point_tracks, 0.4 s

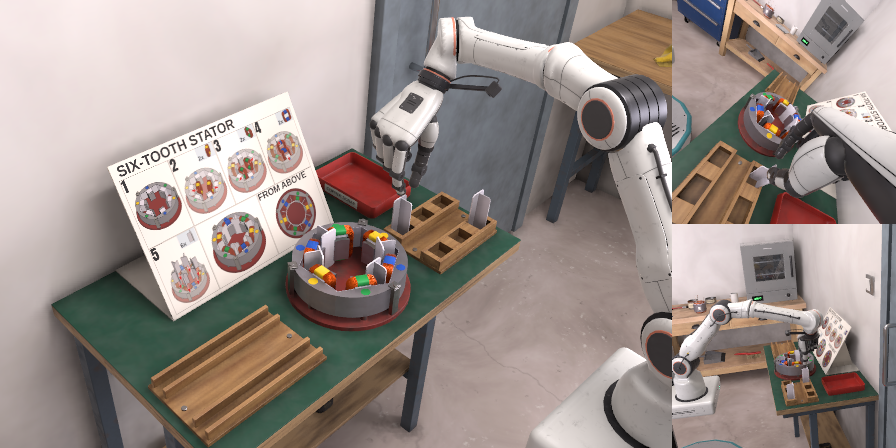R 138 -85 1469, -4 79 61, -71 40 -57, 5, tips 29 45 177, 30 86 178, 8 57 91, -14 53 84, -30 54 77. Base. Camera 961, 4 -79 -61
0: (410.0, 128.7, 1.396)
1: (407.7, 178.3, 1.476)
2: (399.6, 182.9, 1.462)
3: (0.029, 0.045, 0.177)
4: (0.030, 0.086, 0.178)
5: (0.008, 0.057, 0.091)
6: (-0.014, 0.053, 0.084)
7: (-0.030, 0.054, 0.077)
base: (0.000, 0.000, 0.000)

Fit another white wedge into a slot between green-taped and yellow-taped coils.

0: (409.5, 134.9, 1.404)
1: (407.4, 183.9, 1.484)
2: (399.3, 188.5, 1.470)
3: (0.030, 0.045, 0.177)
6: (-0.014, 0.054, 0.084)
7: (-0.030, 0.054, 0.078)
